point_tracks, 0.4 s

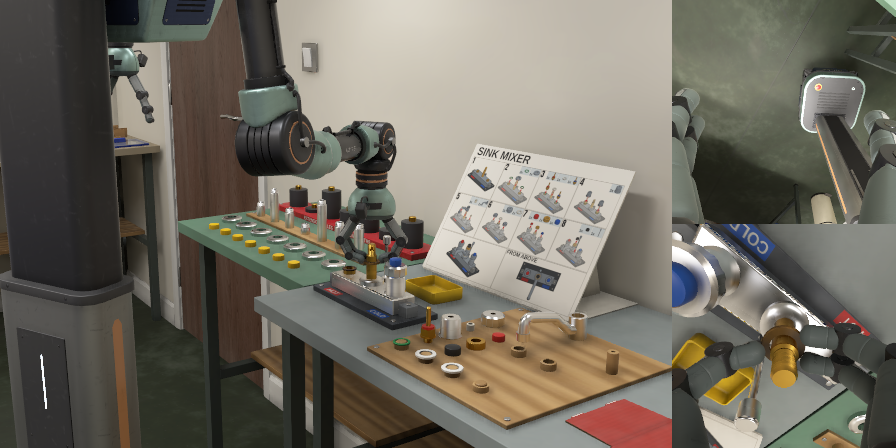R 68 73 1592, 1 97 24, -97 -5 25, 24, tips 0 -22 130, 12 19 131, -12 19 131. L -474 -245 1865, 0 97 24, 87 12 -48, 126, tips 0 75 145, 12 -74 147, -12 -74 147. Base. Camera 531, 0 -97 -24
0: (370.7, 199.7, 1.563)
1: (382.1, 261.8, 1.586)
2: (359.4, 260.4, 1.597)
3: (0.000, -0.022, 0.130)
4: (0.012, 0.019, 0.131)
5: (-0.012, 0.019, 0.131)
10: (119.7, 59.0, 1.837)
11: (147.8, 115.3, 1.830)
12: (99.3, 111.8, 1.901)
13: (0.000, 0.075, 0.145)
14: (0.012, -0.074, 0.147)
15: (-0.012, -0.074, 0.147)
base: (0.000, 0.000, 0.000)

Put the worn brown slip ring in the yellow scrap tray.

0: (371.4, 176.5, 1.552)
1: (378.5, 239.2, 1.577)
2: (363.2, 238.2, 1.585)
3: (0.000, -0.014, 0.126)
4: (0.012, 0.012, 0.128)
5: (-0.012, 0.012, 0.128)
10: (119.7, 58.9, 1.837)
11: (147.9, 115.3, 1.830)
12: (99.3, 111.8, 1.901)
